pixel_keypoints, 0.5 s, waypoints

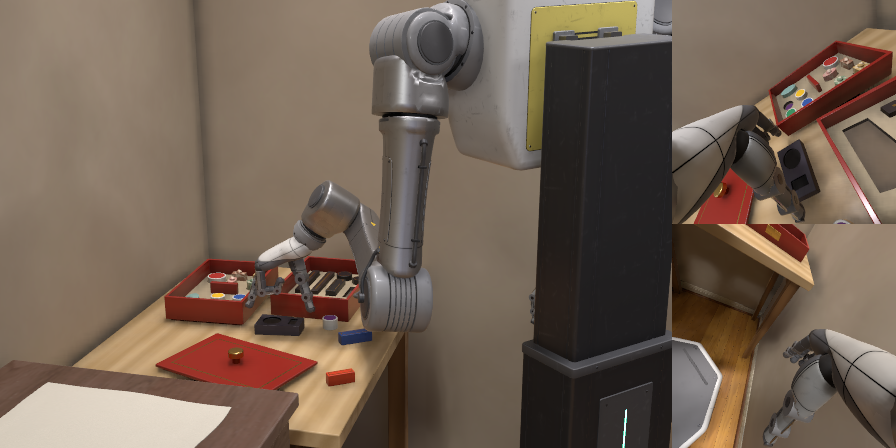R 471 199 1931, 13 97 21, -76 -4 65, 104, tips 9 -10 133, 25 112 135, 7 113 135, -11 113 131. L -109 154 1810, 1 96 29, 99 3 -15, 73, tips 9 10 133, 16 -112 134, 7 -47 80, -11 -43 72. Base. Camera 1519, -2 -96 -29

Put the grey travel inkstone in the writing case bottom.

R720559500t500500500i500500500m500500500r500500500 L442551504463639505424636504t502490501i500509501m500500500r500500501 B500500500
